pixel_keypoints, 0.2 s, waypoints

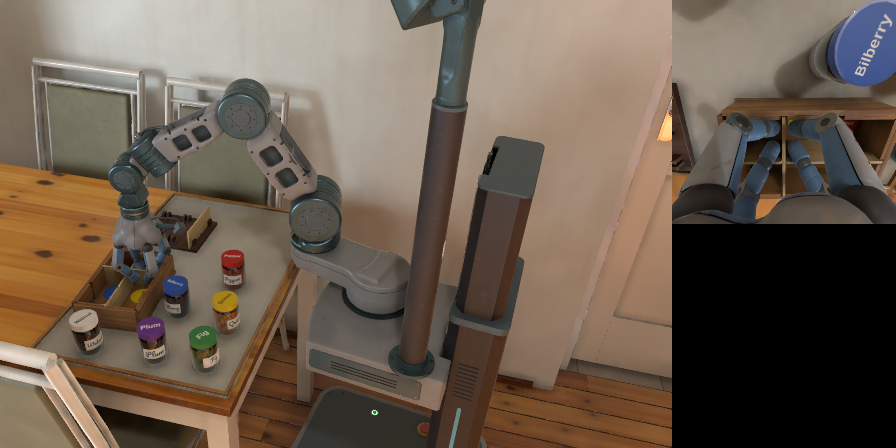R -444 110 1423, -5 84 54, -79 30 -53, 23, tips 0 -21 157, 21 0 157, 0 21 157, -21 0 157. Base. Camera 951, 4 -84 -55

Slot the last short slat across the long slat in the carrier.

R302492495315554492303560497t500506497i487500494m500488495r512500495 B500500500
